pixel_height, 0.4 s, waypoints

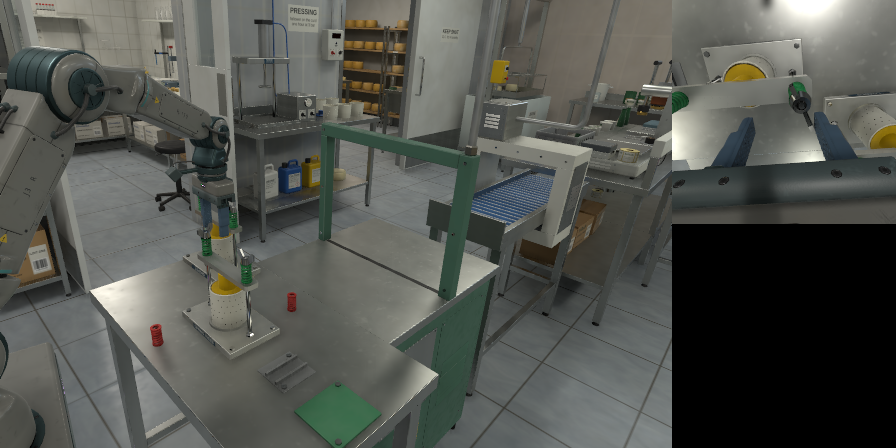R -269 423 940, 0 100 -1, -71 0 71, 63. Base. Camera 663, 2 40 92, 100 -4 0

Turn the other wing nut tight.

R216233240500500500499 B500500500
